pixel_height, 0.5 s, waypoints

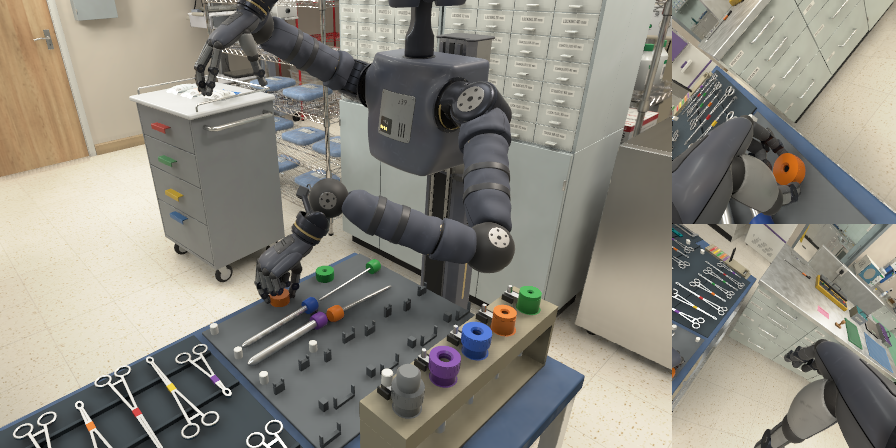R -203 196 977, 0 100 0, -83 0 -56, 96, tips 15 -12 123, 21 106 124, 4 106 125, -13 107 122, -28 104 102. L -127 566 791, 0 100 0, 93 0 37, 18, tips 15 -25 124, 16 -71 125, 6 -44 68, -9 -40 60, -21 -40 55. Base. Camera 590, -1 46 89, 100 3 0

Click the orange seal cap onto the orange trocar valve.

R235084393 L299280073500500500485t502478493i502522494m500500496r499499497l500499497 B500500500
